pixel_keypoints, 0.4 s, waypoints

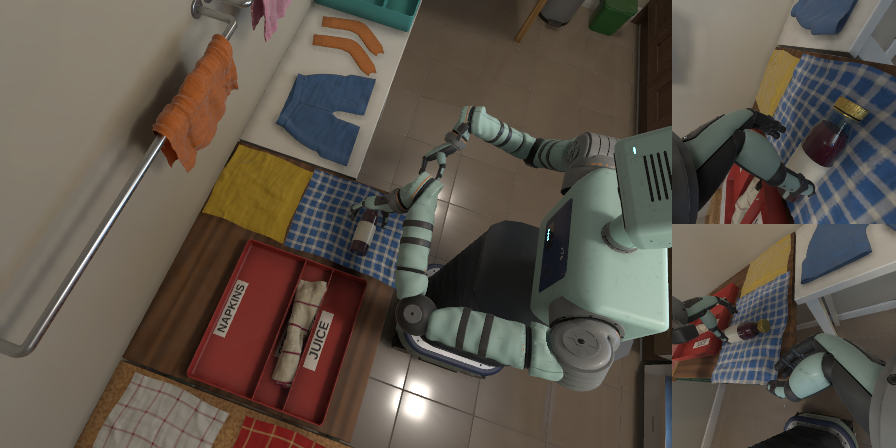R 278 -128 1091, -13 99 -10, -82 -5 57, 15, tips 13 26 104, 18 53 105, 3 53 105. L 91 -10 1038, -18 62 76, 94 33 -5, 75, tips 13 4 104, 18 -83 106, 3 -83 106. Base. Camera 1024, 8 -37 -92

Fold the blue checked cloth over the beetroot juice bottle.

R598374500601433498587433502t500500500i500500500m500500500 L543448498548501498516484498t500501500i500500500m500499500
